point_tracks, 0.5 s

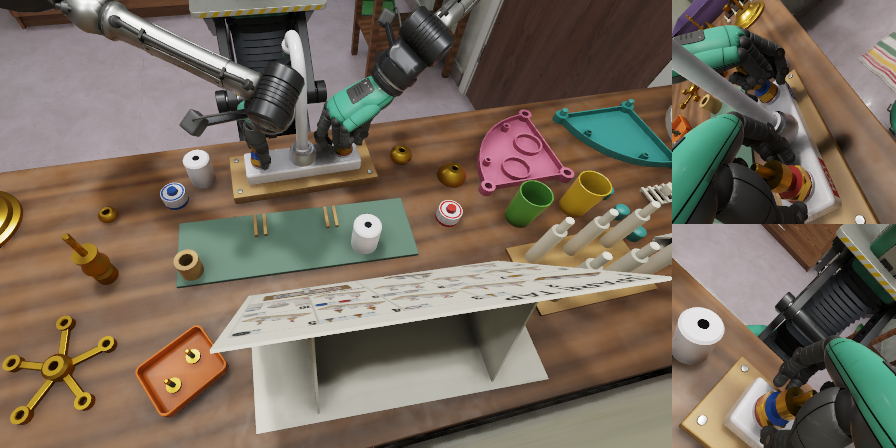R -134 -127 669, -5 53 85, -38 -79 48, 38, tips 15 20 125, 23 74 126, 6 74 125, -10 40 66, -21 39 59. L 15 -151 691, -5 53 84, 96 -22 19, 38, tips 15 -20 125, 24 -74 126, 6 -73 126, -10 -40 65, -21 -39 59. Base. Camera 1335, 5 -54 -84
0: (248.6, 95.3, 0.568)
1: (263.4, 162.8, 0.655)
2: (254.1, 139.5, 0.683)
3: (0.015, 0.020, 0.125)
4: (0.023, 0.074, 0.126)
5: (0.006, 0.074, 0.125)
6: (-0.010, 0.040, 0.066)
7: (-0.021, 0.039, 0.059)
10: (348.2, 84.6, 0.590)
11: (358.3, 137.4, 0.697)
12: (327.9, 143.0, 0.686)
13: (0.015, -0.020, 0.125)
14: (0.024, -0.074, 0.126)
15: (0.006, -0.073, 0.126)
16: (-0.010, -0.040, 0.065)
17: (-0.021, -0.039, 0.059)
base: (0.000, 0.000, 0.000)

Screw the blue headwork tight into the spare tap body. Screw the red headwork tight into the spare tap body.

0: (249.7, 97.4, 0.572)
1: (263.7, 158.4, 0.666)
2: (254.4, 146.9, 0.679)
3: (0.016, 0.042, 0.120)
4: (0.022, 0.064, 0.123)
5: (0.006, 0.065, 0.123)
6: (-0.010, 0.040, 0.063)
7: (-0.020, 0.040, 0.057)
10: (348.5, 85.8, 0.592)
11: (350.5, 138.4, 0.698)
12: (335.1, 143.6, 0.689)
13: (0.016, -0.044, 0.119)
14: (0.023, -0.061, 0.123)
15: (0.005, -0.060, 0.122)
16: (-0.009, -0.040, 0.063)
17: (-0.021, -0.039, 0.056)
